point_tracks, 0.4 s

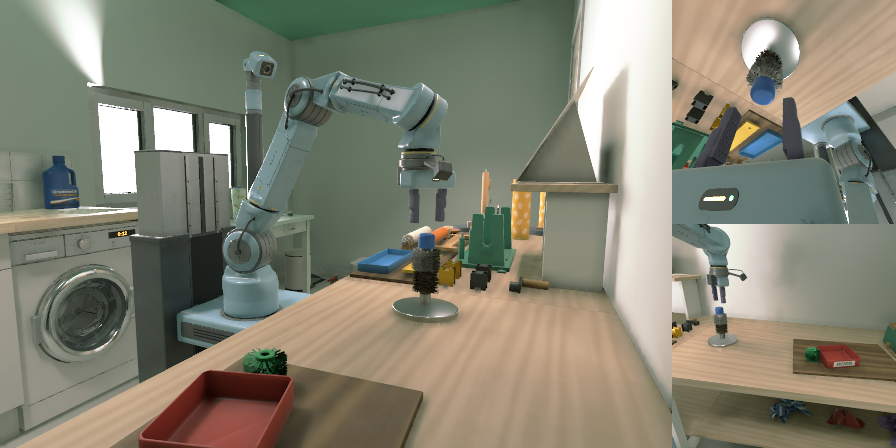R 153 -14 771, 0 99 11, -88 5 -47, 52. Camera 1091, 0 -99 -12
0: (417.5, 151.2, 0.758)
1: (430.4, 214.6, 0.788)
2: (400.4, 216.2, 0.754)

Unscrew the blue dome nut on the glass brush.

0: (417.3, 153.2, 0.759)
1: (429.3, 216.5, 0.788)
2: (401.7, 218.0, 0.757)
